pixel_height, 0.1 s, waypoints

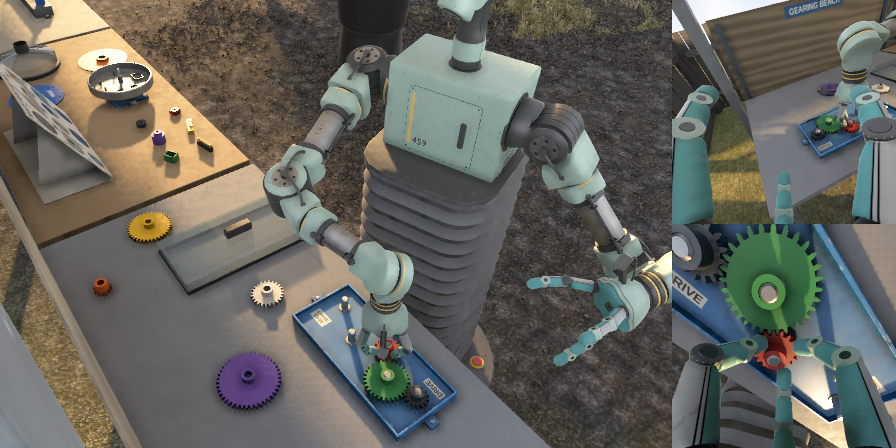R 120 1000 706, 5 100 4, -81 1 59, 35, tips 0 -29 146, 17 10 146, -25 14 146. L 389 767 586, -93 21 -31, -36 -30 88, 142, tips 0 82 147, 71 -41 147, -71 -41 147. Base. Camera 1042, 2 68 73, 100 -2 0

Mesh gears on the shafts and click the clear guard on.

R372325090485500503505t500501501i507504502m501500501 L559326275501500500500 B500500500
